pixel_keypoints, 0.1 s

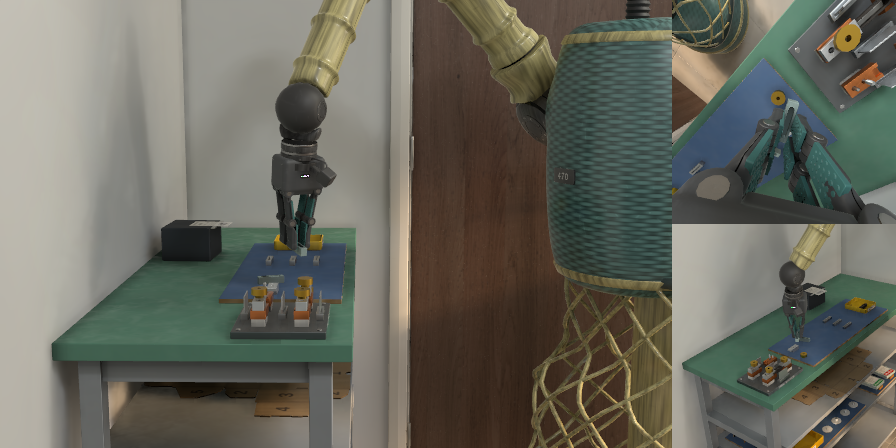R -73 21 1624, -6 95 30, -88 9 -47, 12. Camera 394, 0 -99 -16

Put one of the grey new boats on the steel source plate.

R449426461454523467439525471
